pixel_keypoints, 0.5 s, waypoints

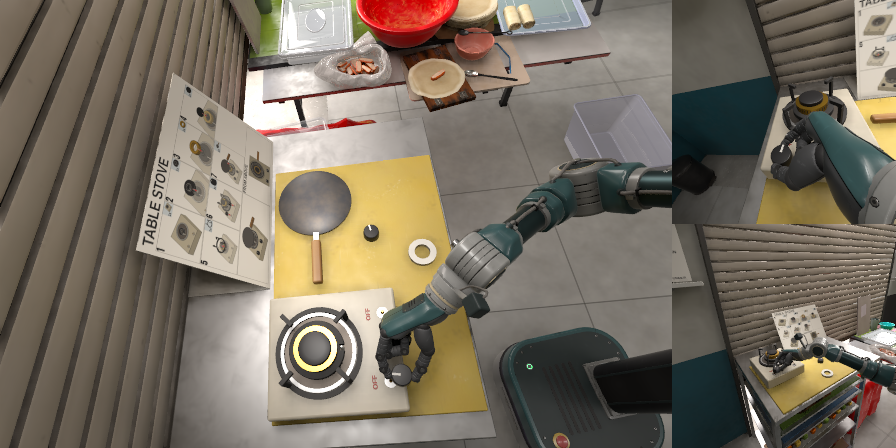R 109 248 605, -1 97 22, -99 -4 16, 16, tips 15 25 124, 15 68 125, 7 45 63, -10 43 56, -22 42 51. Base. Camera 1622, -12 -45 -88

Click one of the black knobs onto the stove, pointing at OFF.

R549629504560728504546729497t503534487i506466486m500500500r500500500l501498502 B501499500
